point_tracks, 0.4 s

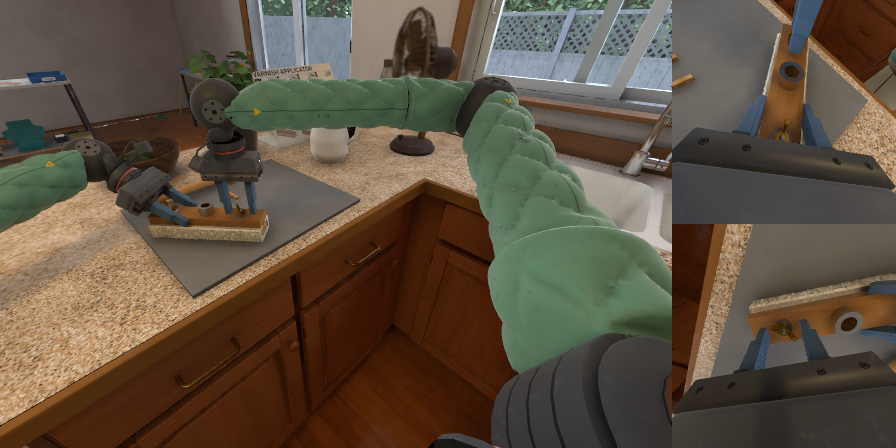R -208 -36 619, 0 82 57, -100 -2 2, 43. L -331 -24 638, 81 50 29, -6 57 -82, 48. Base. Camera 407, 0 -82 -57
0: (227.7, 153.4, 0.550)
1: (253.8, 206.5, 0.618)
2: (225.1, 206.0, 0.619)
10: (133.1, 183.1, 0.603)
11: (179.9, 220.8, 0.610)
12: (194.6, 204.4, 0.665)
base: (0.000, 0.000, 0.000)

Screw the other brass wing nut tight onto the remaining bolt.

0: (228.1, 153.6, 0.550)
1: (254.6, 204.7, 0.625)
2: (224.6, 208.1, 0.613)
10: (133.1, 183.4, 0.603)
11: (181.2, 219.6, 0.615)
12: (193.6, 205.8, 0.662)
